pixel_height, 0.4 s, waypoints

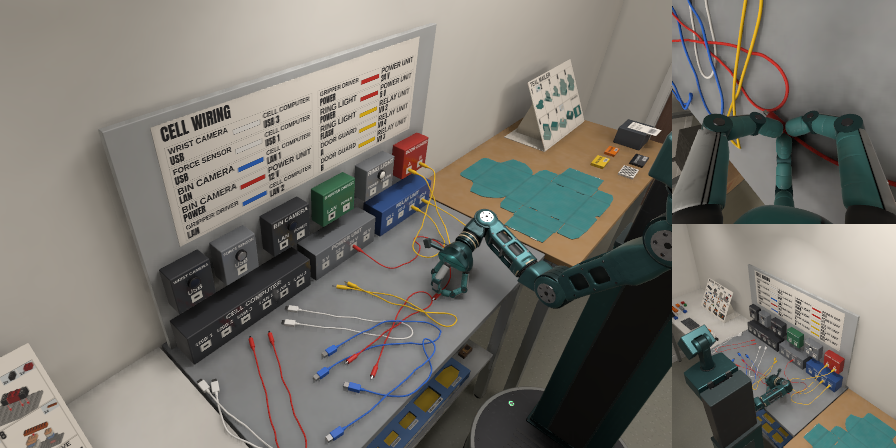R 300 971 943, -39 83 -39, 59 55 59, 7, tips 0 -11 134, 10 6 136, -11 6 136. Base. Camera 976, 1 61 79, 100 -1 0

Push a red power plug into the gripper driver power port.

R438292008499500501493t500503500i492496494m509495495 B500500500
